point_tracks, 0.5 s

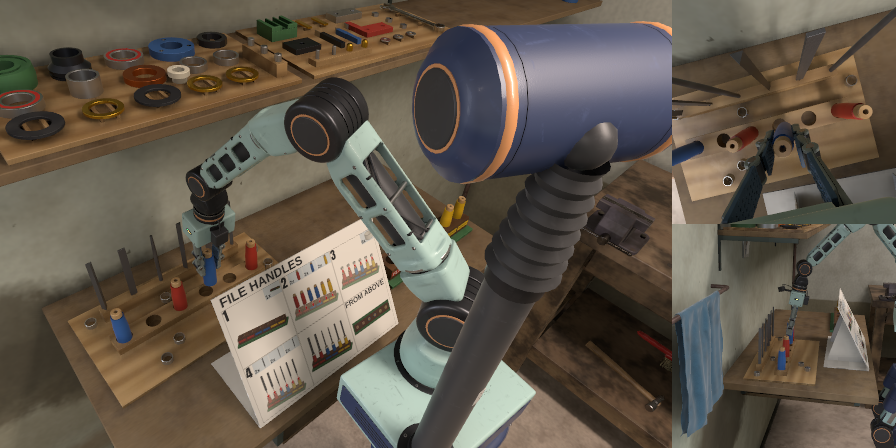R -304 95 1097, -21 65 73, 72 -41 57, 28. Base. Camera 942, 9 -75 -65
0: (208.0, 230.7, 1.009)
1: (198.7, 267.4, 1.084)
2: (216.4, 258.1, 1.111)
base: (0.000, 0.000, 0.000)

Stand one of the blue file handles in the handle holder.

0: (257.8, 208.8, 1.022)
1: (250.3, 244.1, 1.104)
2: (257.1, 240.5, 1.115)
